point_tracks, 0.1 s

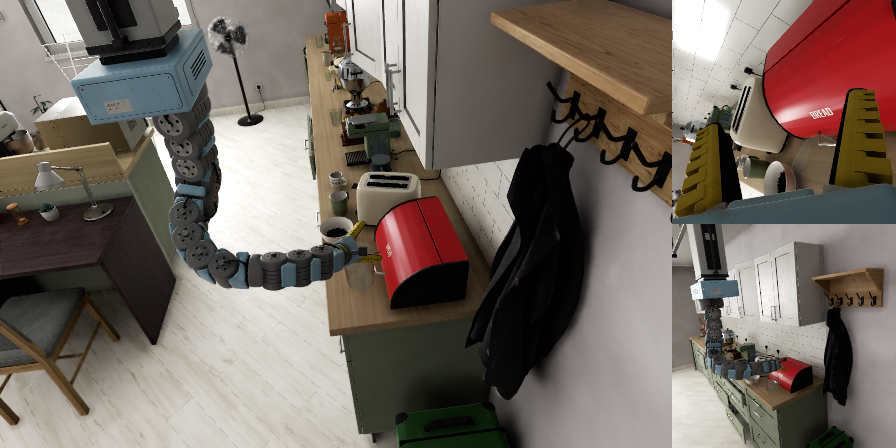R 111 54 1315, 69 -25 68, 43 90 -11, 92. Base. Camera 2041, -11 -78 -62
0: (344.5, 251.1, 1.233)
1: (362.2, 224.2, 1.321)
2: (377.6, 255.9, 1.309)
base: (0.000, 0.000, 0.000)

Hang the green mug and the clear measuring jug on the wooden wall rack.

0: (336.7, 241.7, 1.286)
1: (355.6, 216.7, 1.371)
2: (371.9, 246.2, 1.349)
